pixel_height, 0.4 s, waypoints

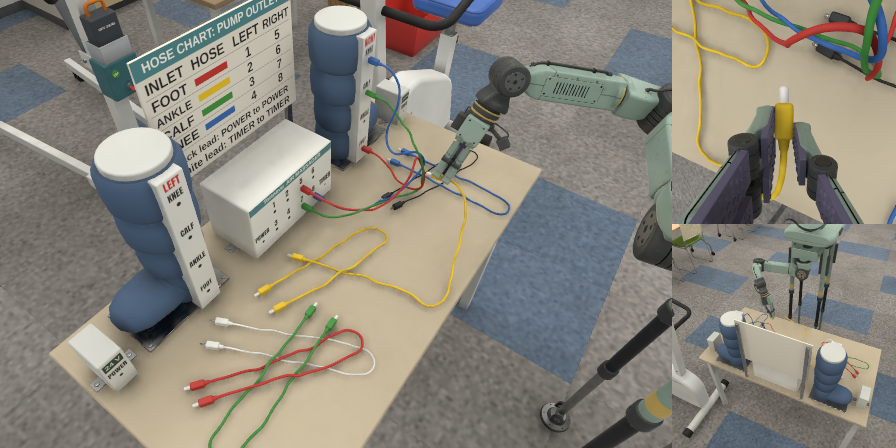R 266 752 814, -42 88 -24, 38 41 83, 13. Base. Camera 913, 1 76 65, 100 -2 0

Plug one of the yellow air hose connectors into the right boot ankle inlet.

R450137167482520512493 B500500500
